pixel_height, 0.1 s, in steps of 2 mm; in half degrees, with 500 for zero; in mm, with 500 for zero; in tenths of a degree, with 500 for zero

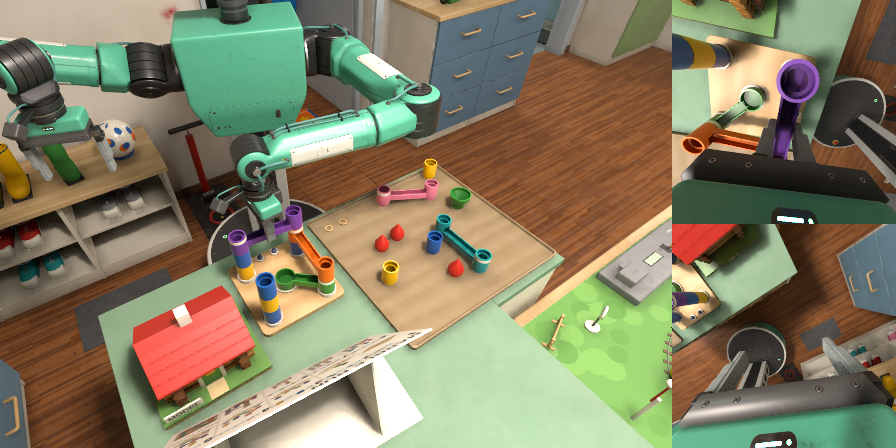R -514 490 641, 0 100 0, -97 0 -23, 110. L -165 670 636, 2 100 1, -56 0 83, 23. Base. Camera 1561, -1 71 70, 100 1 0

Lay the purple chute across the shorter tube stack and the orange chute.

R078168535 L266232444500500499519 B500500500
